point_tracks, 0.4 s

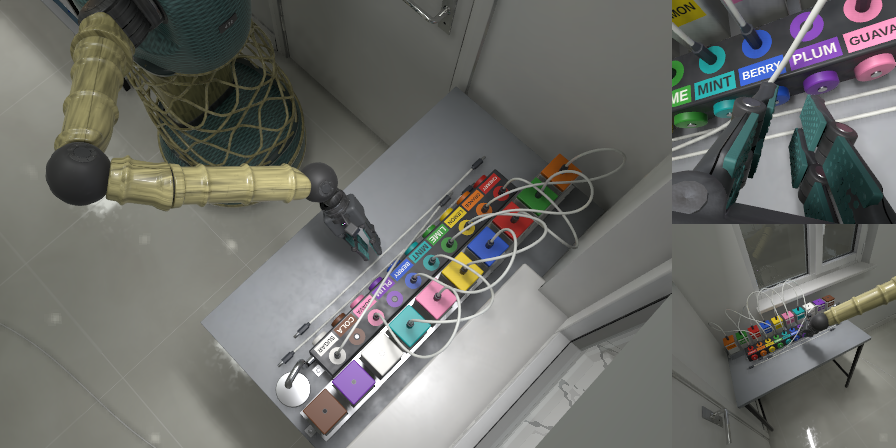R 79 52 1567, 51 62 60, -86 41 32, 22. Base. Camera 1630, -2 -32 -95
0: (342.6, 213.4, 1.495)
1: (376.1, 241.5, 1.560)
2: (360.6, 248.5, 1.574)
base: (0.000, 0.000, 0.000)

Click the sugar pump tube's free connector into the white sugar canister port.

0: (386.1, 188.1, 1.493)
1: (405.6, 218.1, 1.580)
2: (388.5, 218.0, 1.594)
